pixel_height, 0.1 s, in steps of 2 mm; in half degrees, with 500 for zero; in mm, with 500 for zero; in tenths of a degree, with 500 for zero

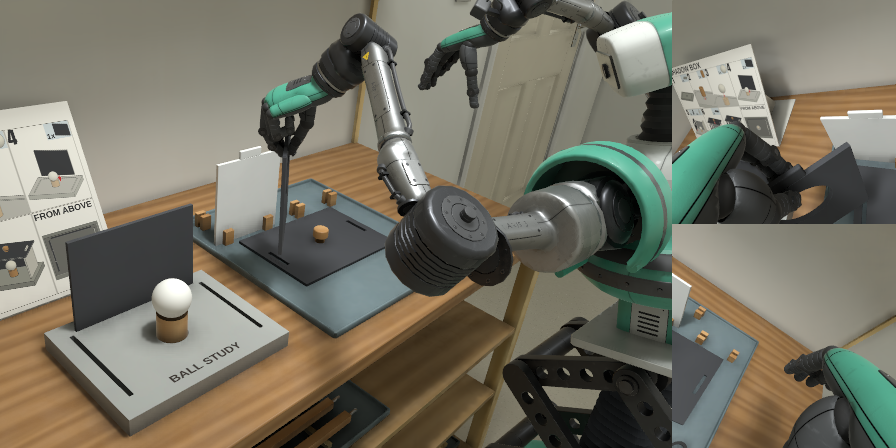R 246 297 1127, 0 100 0, -68 0 74, 96, tips 15 -12 123, 21 106 124, 4 106 125, -13 107 122, -28 104 102. L -35 361 924, 0 99 16, 100 1 -9, 0, tips 17 -38 125, 23 -54 126, 8 -53 125, -10 -42 56, -22 -41 51. Base. Camera 1395, 6 47 88, 99 -12 0

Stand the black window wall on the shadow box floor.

R448091549 L266152521499487501500t503470486i497517493m497513492r500500501l501500501 B500500500
